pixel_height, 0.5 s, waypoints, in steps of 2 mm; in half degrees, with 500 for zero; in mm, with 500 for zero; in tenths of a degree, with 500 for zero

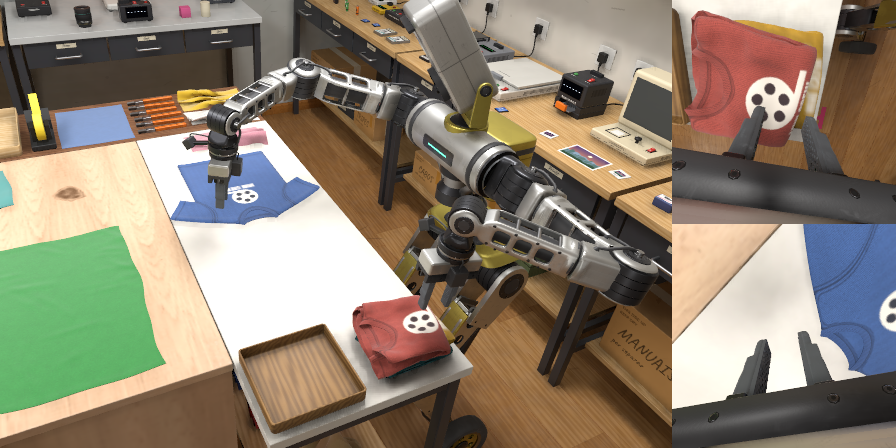R -238 793 1187, -8 100 -4, 3 4 100, 32. L 239 789 850, -13 99 0, 94 12 32, 42. Base. Camera 1767, 3 58 81, 100 -5 0

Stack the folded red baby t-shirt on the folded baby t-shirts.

R200195467499484506501 L434304479494501500500 B500500500
